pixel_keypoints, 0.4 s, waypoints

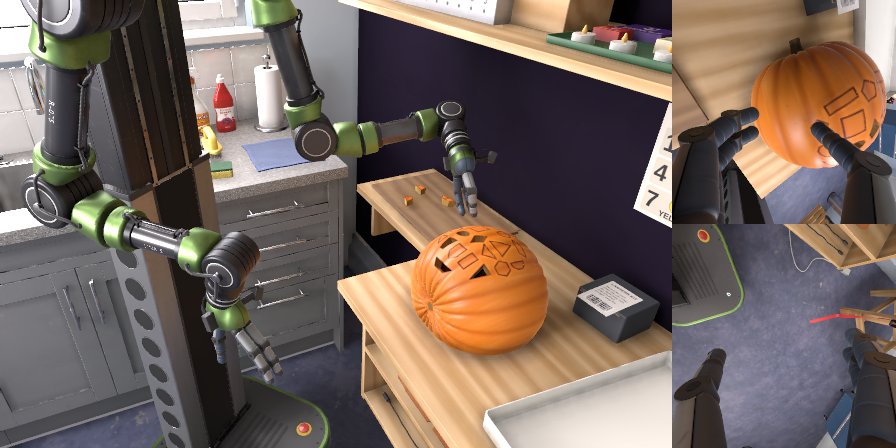R -170 264 944, 25 91 32, 76 2 -65, 126, tips 0 -75 146, 12 74 147, -12 74 147. L 319 -35 1198, 18 98 7, -6 8 -100, 57, tips 0 39 146, 12 -35 147, -12 -36 147. Base. Camera 778, -1 -86 -52

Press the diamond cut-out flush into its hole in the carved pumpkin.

R389625500386696500436719500i500500500m500500500 L618410557631482588638459572t500499500i500498500m500498500 B500500500
